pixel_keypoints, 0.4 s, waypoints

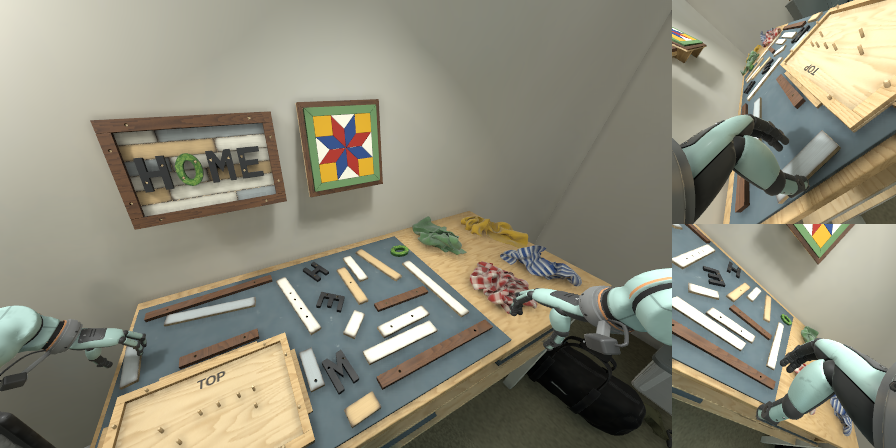R 377 197 440, 0 84 54, -17 -53 83, 58, tips 13 4 105, 18 75 106, 3 75 105. L -515 323 556, 2 84 55, -86 29 -42, 48, tips 13 -9 104, 18 -70 105, 3 -70 105. Base. Head 0 27. Camera 622, 0 -84 -54

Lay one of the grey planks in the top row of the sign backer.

R726585501713682495676624506t500500500i500500500m500500500 L270662541281713539311693533t500500500i500500500m500500500 B500500500 E500500
